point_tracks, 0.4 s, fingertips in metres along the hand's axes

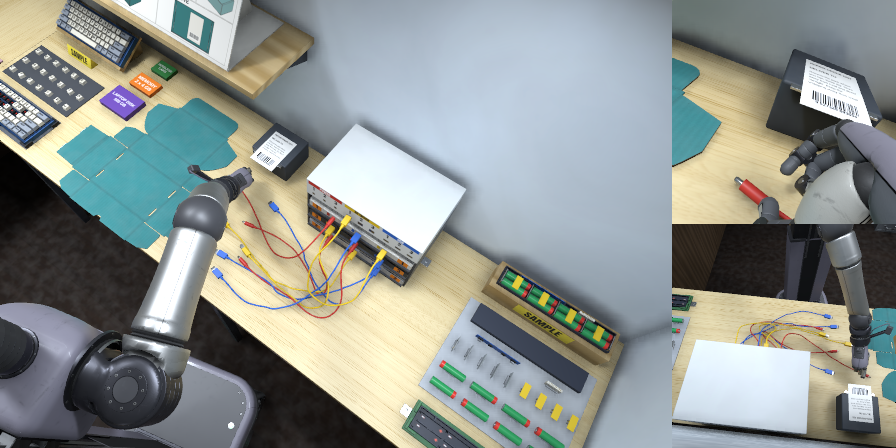R -281 -120 1268, -35 7 93, 76 -56 33, 14, tips 14 21 92, 14 58 94, 5 37 62, -8 34 56. Base. Camera 1130, 5 -45 -89
0: (241.0, 172.3, 1.156)
1: (229.1, 183.1, 1.262)
2: (239.3, 176.6, 1.274)
3 thumb: (0.014, 0.021, 0.092)
4 index: (0.014, 0.058, 0.094)
5 middle: (0.005, 0.037, 0.062)
6 ring: (-0.008, 0.034, 0.056)
base: (0.000, 0.000, 0.000)

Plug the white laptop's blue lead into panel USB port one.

0: (241.0, 172.3, 1.156)
1: (222.1, 187.5, 1.255)
2: (246.0, 172.4, 1.281)
3 thumb: (0.013, -0.010, 0.103)
4 index: (0.013, 0.089, 0.104)
